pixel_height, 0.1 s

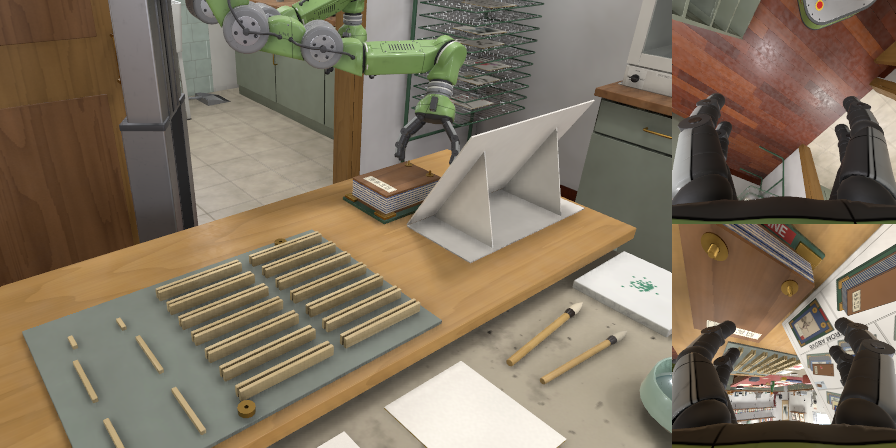R 225 529 1279, -18 84 -51, 94 0 -34, 111, tips 18 -62 147, 18 65 147, -18 65 147, -18 -65 147. L 58 483 1893, 0 100 -1, -96 0 29, 126, tips 19 74 147, 18 -74 147, -18 -74 147, -18 74 147. Base. Camera 651, 1 49 87, 100 -2 0

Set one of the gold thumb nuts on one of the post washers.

R415164120506483500486t500505500i500489500m500489500r500511500 L350070168500500500500t500499500i500500500m500501500r500500500 B500500500
